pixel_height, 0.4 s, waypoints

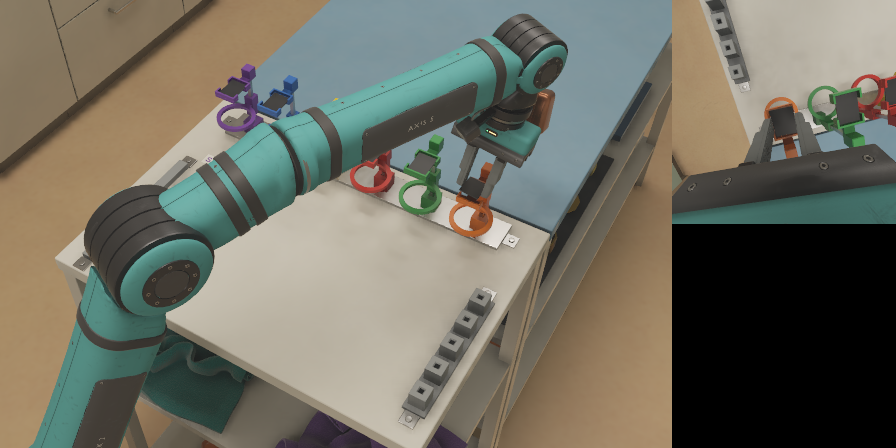R 200 937 926, -20 98 -9, -84 -12 54, 30. Camera 1089, -1 74 67, 100 1 0

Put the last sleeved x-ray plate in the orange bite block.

R477184145501500498497
